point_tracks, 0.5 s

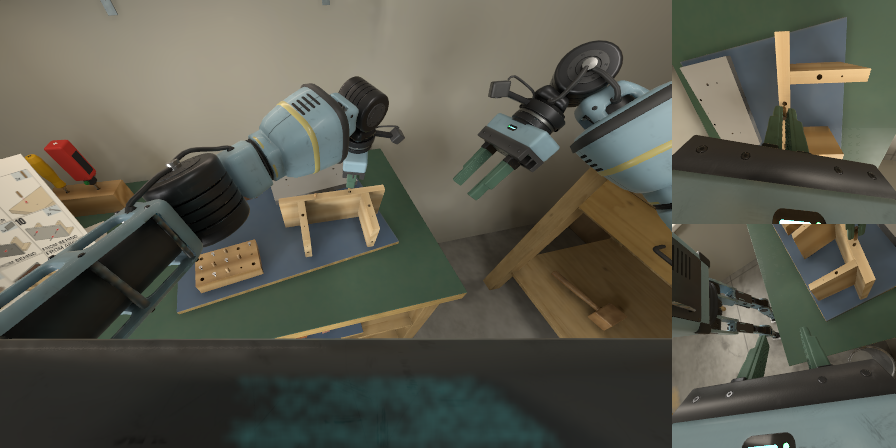R 246 -73 465, -56 69 45, -11 -60 79, 45. L 37 -107 623, -4 50 87, -8 86 -50, 6. Base. Head 0 50. Camera 583, 0 -64 -77
0: (526.3, 127.6, 0.410)
1: (477.4, 192.6, 0.439)
2: (458.9, 175.8, 0.490)
10: (355.5, 142.5, 0.519)
11: (349.7, 184.1, 0.617)
12: (350.2, 175.9, 0.630)
base: (0.000, 0.000, 0.000)
head: (-0.001, 0.873)

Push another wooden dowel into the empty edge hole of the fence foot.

0: (526.0, 127.2, 0.410)
1: (477.0, 192.3, 0.439)
2: (458.6, 175.5, 0.490)
10: (355.3, 143.7, 0.524)
11: (349.9, 183.5, 0.623)
12: (350.3, 177.3, 0.633)
